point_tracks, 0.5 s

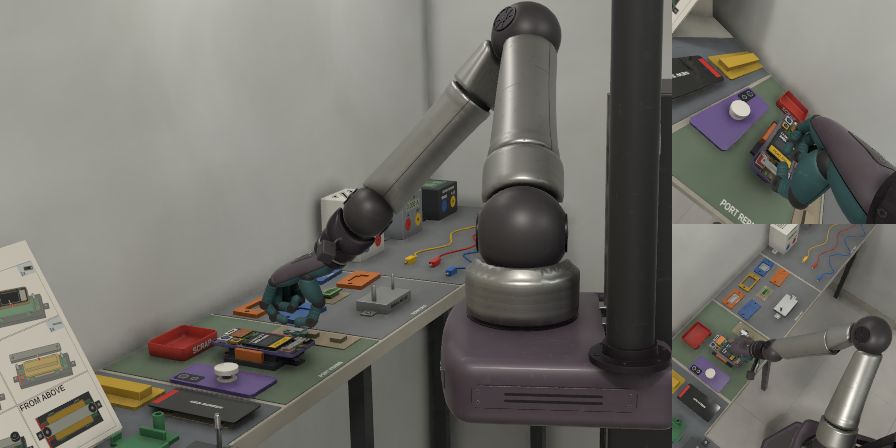R -72 166 1751, -5 95 30, -93 -15 32, 3, tips 18 33 106, 19 59 106, 6 44 72, -10 40 65, -21 39 59. Camera 638, -4 -97 -24
0: (292.7, 255.9, 1.715)
1: (296.6, 327.9, 1.748)
2: (283.4, 325.3, 1.755)
3: (0.018, 0.033, 0.106)
4: (0.019, 0.059, 0.106)
5: (0.006, 0.044, 0.072)
6: (-0.010, 0.040, 0.065)
7: (-0.021, 0.039, 0.059)

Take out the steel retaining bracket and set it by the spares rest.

0: (297.7, 268.8, 1.728)
1: (302.6, 340.8, 1.757)
2: (289.5, 337.5, 1.768)
3: (0.018, 0.033, 0.107)
4: (0.018, 0.062, 0.108)
5: (0.006, 0.044, 0.075)
6: (-0.010, 0.040, 0.067)
7: (-0.021, 0.039, 0.060)
